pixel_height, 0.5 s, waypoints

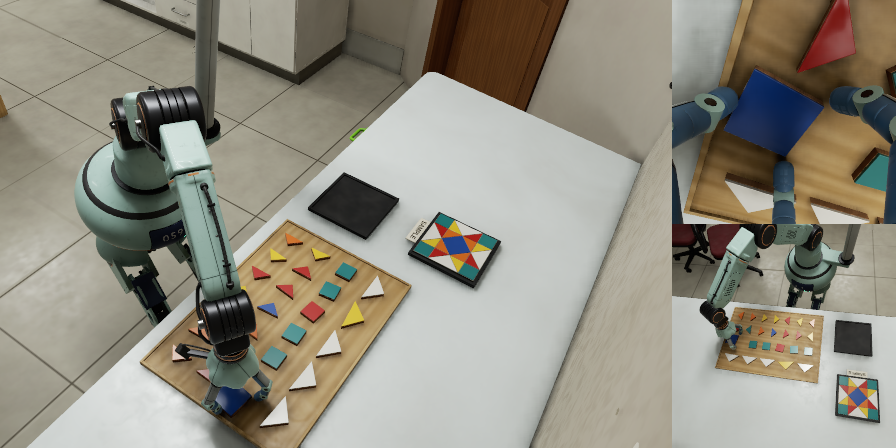R -114 1009 518, -1 100 1, 63 0 78, 74, tips 0 -45 147, 39 22 147, -39 22 147. Base. Camera 1036, 6 72 69, 100 -8 0

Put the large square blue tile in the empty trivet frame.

R237388022500500500499t500500500i500500500m500500500 B500500500
